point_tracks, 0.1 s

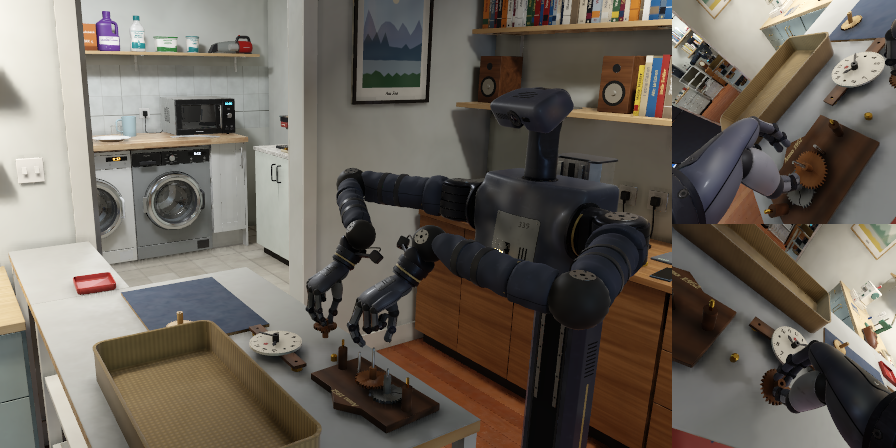R -26 229 1499, -1 97 25, -88 11 -47, 6, tips 15 35 124, 24 56 126, 6 56 126, -10 41 59, -21 41 54. L 78 228 1252, -1 97 24, 97 -5 24, 41, tips 16 -19 125, 24 -75 126, 7 -75 126, -10 -41 66, -21 -39 60. Base. Camera 666, 1 -97 -25
0: (324.7, 270.6, 1.469)
1: (329.1, 316.7, 1.505)
2: (319.6, 318.7, 1.493)
3: (0.015, 0.035, 0.124)
4: (0.024, 0.056, 0.126)
5: (0.006, 0.056, 0.126)
6: (-0.010, 0.041, 0.059)
7: (-0.021, 0.041, 0.054)
10: (375.2, 279.8, 1.223)
11: (387.8, 334.6, 1.260)
12: (358.9, 337.3, 1.245)
13: (0.016, -0.019, 0.125)
14: (0.024, -0.075, 0.126)
15: (0.007, -0.075, 0.126)
16: (-0.010, -0.041, 0.066)
17: (-0.021, -0.039, 0.060)
base: (0.000, 0.000, 0.000)

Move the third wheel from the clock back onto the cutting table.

0: (324.1, 276.9, 1.474)
1: (327.2, 322.8, 1.510)
2: (319.9, 324.3, 1.501)
3: (0.015, 0.042, 0.122)
4: (0.023, 0.052, 0.125)
5: (0.006, 0.051, 0.124)
7: (-0.021, 0.041, 0.053)
10: (375.4, 279.9, 1.222)
11: (388.0, 334.8, 1.259)
12: (358.9, 337.5, 1.244)
